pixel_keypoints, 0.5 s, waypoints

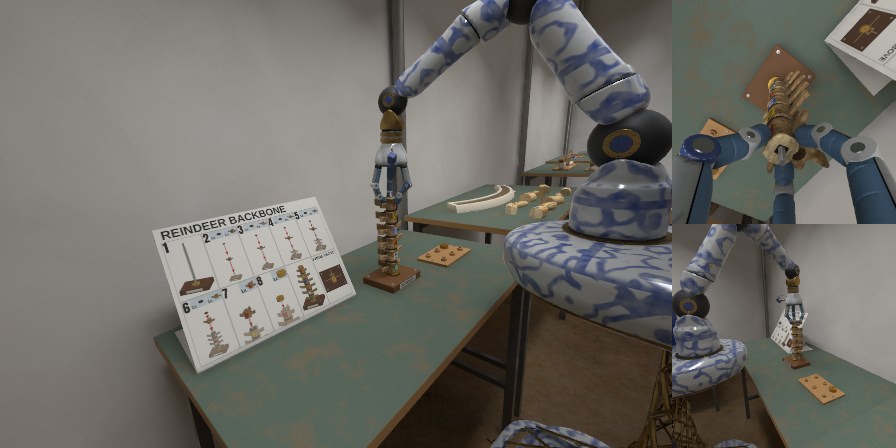R 150 -72 838, 2 96 28, -78 -16 60, 24, tips 0 -21 147, 16 10 147, -17 10 146. Base. Camera 1168, -8 -96 -26

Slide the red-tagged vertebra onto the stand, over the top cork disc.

R554387495561454492544451499t500497500i503501500m497501500
